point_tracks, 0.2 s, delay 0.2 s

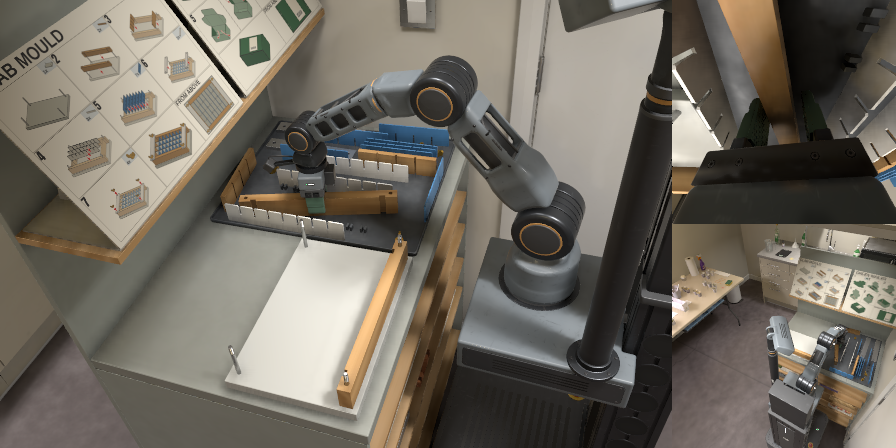R -42 -53 1458, 11 74 67, 8 -67 73, 42. Base. Camera 968, -10 -74 -67
0: (309.5, 157.5, 1.378)
1: (315.3, 208.6, 1.435)
2: (317.9, 191.1, 1.481)
base: (0.000, 0.000, 0.000)

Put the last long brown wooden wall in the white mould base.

0: (309.6, 157.5, 1.378)
1: (316.2, 202.6, 1.450)
2: (317.0, 196.9, 1.465)
